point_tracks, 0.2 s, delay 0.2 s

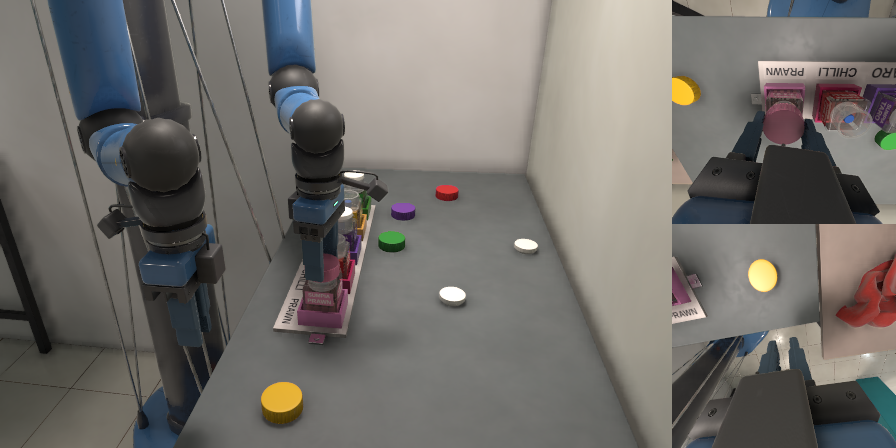R -173 128 639, 3 89 46, -16 45 -88, 17. L -23 62 836, 2 89 45, 33 -43 84, 54. Base. Camera 541, -2 -89 -45
0: (176.9, 242.0, 0.584)
1: (199.2, 318.5, 0.655)
2: (186.9, 337.8, 0.623)
10: (318.4, 192.9, 0.782)
11: (328.7, 251.0, 0.867)
12: (312.3, 273.8, 0.805)
base: (0.000, 0.000, 0.000)

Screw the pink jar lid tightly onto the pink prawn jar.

0: (177.3, 242.3, 0.584)
1: (199.5, 318.8, 0.655)
2: (187.3, 338.0, 0.622)
10: (318.2, 193.9, 0.782)
11: (332.7, 254.7, 0.858)
12: (309.4, 270.9, 0.816)
